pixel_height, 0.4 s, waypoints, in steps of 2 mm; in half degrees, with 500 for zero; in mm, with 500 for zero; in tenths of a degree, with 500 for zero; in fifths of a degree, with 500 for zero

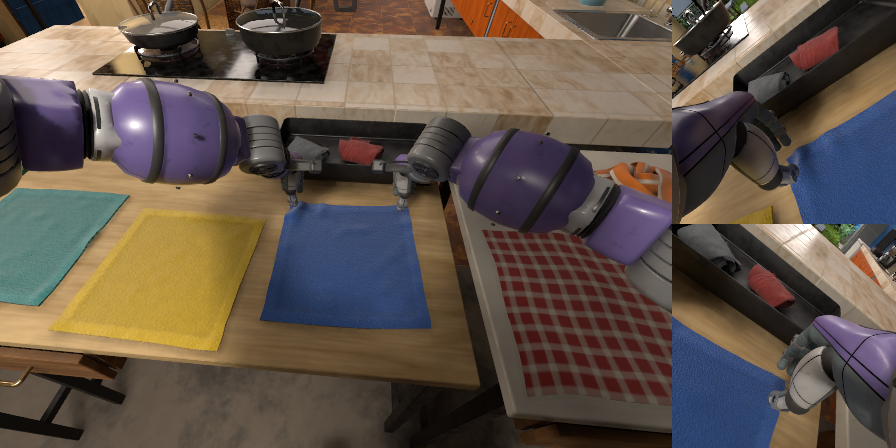R 138 441 462, 0 100 0, 7 0 100, 30, tips 15 25 124, 21 70 125, 4 70 125, -12 71 121. L -89 442 473, 1 100 0, -6 0 -100, 27, tips 16 -28 123, 21 -69 125, 4 -71 125, -13 -70 122. Base. Head 0 49. Camera 1305, 0 75 66, 100 0 0

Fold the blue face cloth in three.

R397209411500496499501t500499500i500501500m500500500r500500500 L296207411500497501505t499505501i500499501m500500501r500500500 B500500500 E500500
